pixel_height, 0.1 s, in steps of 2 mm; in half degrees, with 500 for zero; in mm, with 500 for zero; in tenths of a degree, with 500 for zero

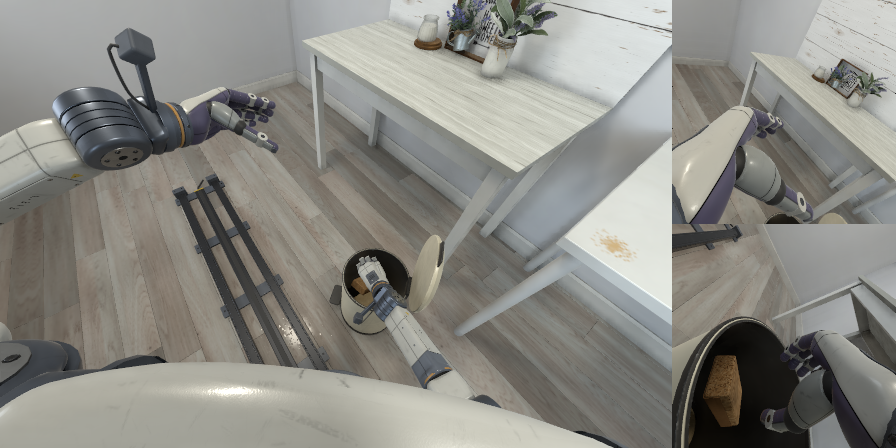R 122 842 392, 21 87 45, -55 -27 79, 65, tips 16 6 124, 21 88 126, 4 85 126, -12 80 122, -28 82 110. L -117 255 402, 85 49 18, 19 3 -98, 96, tips 15 12 123, 21 -106 124, 4 -106 125, -13 -107 122, -28 -104 102. Base. Camera 1204, 0 81 59, 100 0 0

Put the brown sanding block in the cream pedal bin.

R369271189500502500519t500491500i500507500m500511499r500515500l500514497 L269124475 B500500500
